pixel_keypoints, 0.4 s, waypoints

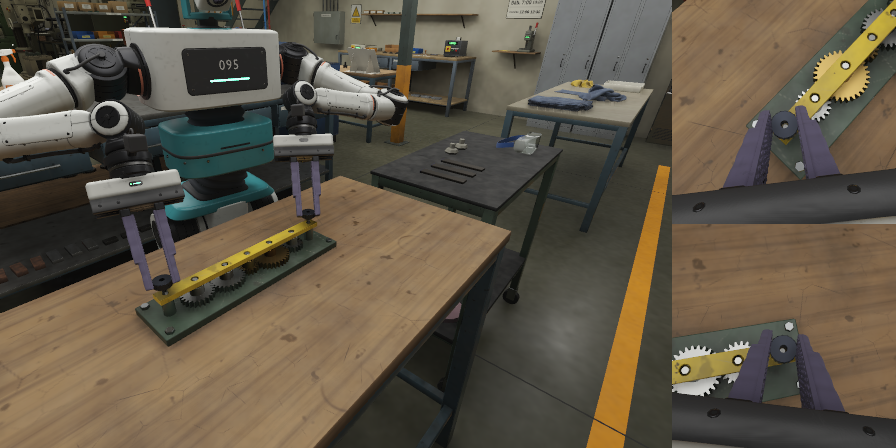R -275 87 581, 28 96 -4, -85 23 -46, 27. L -61 -28 803, 8 99 -11, -99 7 -16, 27. Base. Camera 443, 2 -88 -48

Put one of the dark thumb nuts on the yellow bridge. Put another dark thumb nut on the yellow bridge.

R307477505334583495320588516 L467404503467484506476483501 B500500500
